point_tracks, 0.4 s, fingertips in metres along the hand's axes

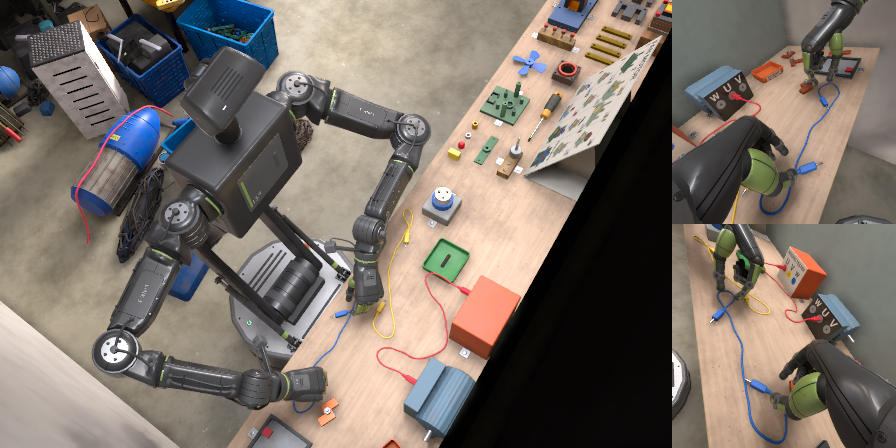R -59 385 1431, 7 36 93, 98 -19 0, 11, tips 15 28 125, 15 65 125, 6 44 74, -10 40 66, -21 39 59. L 40 210 1520, -29 54 79, -30 -83 47, 11, tips 15 -28 124, 15 -66 125, 7 -43 74, -10 -40 66, -21 -39 59. Base. Camera 1492, -10 -48 -87
0: (305.2, 374.5, 1.319)
1: (304.6, 381.4, 1.431)
2: (317.1, 379.0, 1.431)
3 thumb: (0.015, 0.028, 0.125)
4 index: (0.015, 0.065, 0.125)
5 middle: (0.006, 0.044, 0.074)
6 ring: (-0.010, 0.040, 0.066)
7 little: (-0.021, 0.039, 0.059)
10: (365.9, 282.2, 1.426)
11: (348.6, 298.3, 1.528)
12: (352.3, 309.1, 1.513)
13 thumb: (0.015, -0.028, 0.124)
14 index: (0.015, -0.066, 0.125)
15 middle: (0.007, -0.043, 0.074)
16 ring: (-0.010, -0.040, 0.066)
17 little: (-0.021, -0.039, 0.059)
base: (0.000, 0.000, 0.000)

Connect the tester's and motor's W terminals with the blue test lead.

0: (307.1, 374.1, 1.360)
1: (306.3, 380.8, 1.472)
2: (318.4, 378.5, 1.472)
7 little: (-0.022, 0.039, 0.060)
10: (359.8, 289.1, 1.459)
11: (343.2, 303.7, 1.562)
12: (346.3, 314.4, 1.547)
13 thumb: (0.014, -0.028, 0.124)
14 index: (0.015, -0.065, 0.125)
